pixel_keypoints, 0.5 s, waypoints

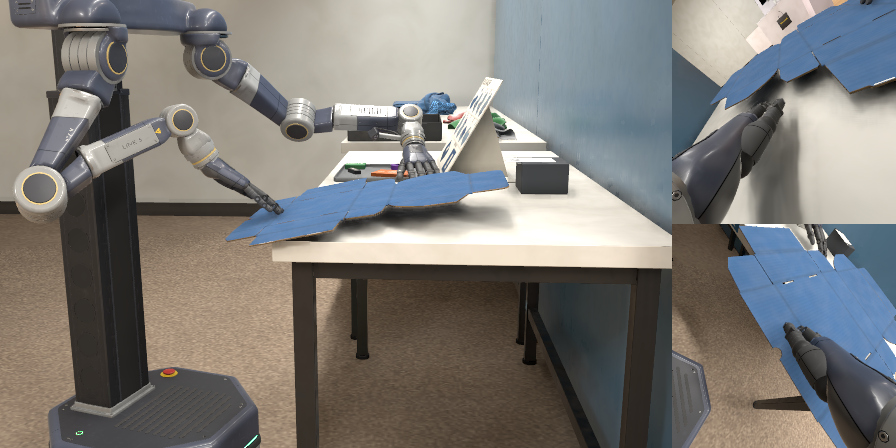R -227 -10 1577, -5 98 19, 94 -2 34, 31, tips 55 104 74, 27 144 97, 4 155 100, -17 145 97, -39 121 88. L 194 -70 1858, 3 100 0, -5 0 100, 30, tips 56 -104 74, 27 -143 97, 4 -153 102, -18 -145 97, -40 -123 85. Base. Camera 1090, -1 -98 -21

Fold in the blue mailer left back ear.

R396412500383495501403494499t500500500i500500499m500497503r500500500l500502497 L574386500574458502577457498t500500501i500500500m500501501l500500500 B500500500
